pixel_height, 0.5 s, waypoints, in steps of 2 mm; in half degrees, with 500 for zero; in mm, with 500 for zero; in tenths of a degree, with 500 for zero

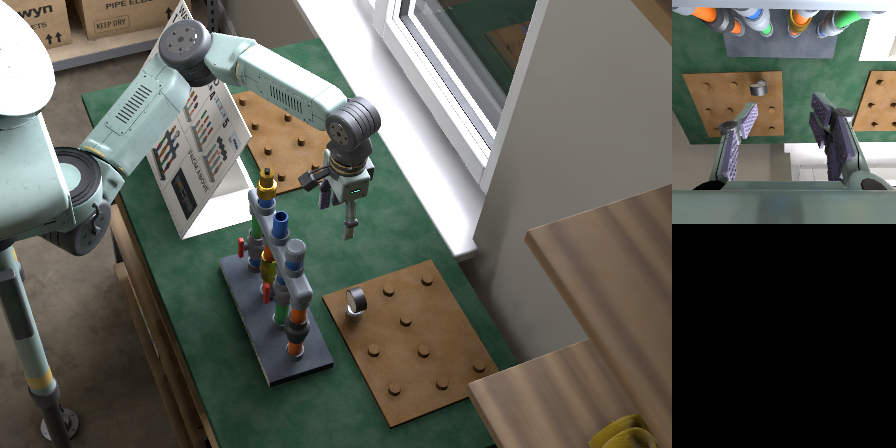R 125 1431 1117, -1 100 0, -39 0 92, 68. Base. Camera 2431, 7 79 61, 100 -8 0

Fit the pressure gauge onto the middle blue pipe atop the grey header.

R358284429500497499500 B500500500
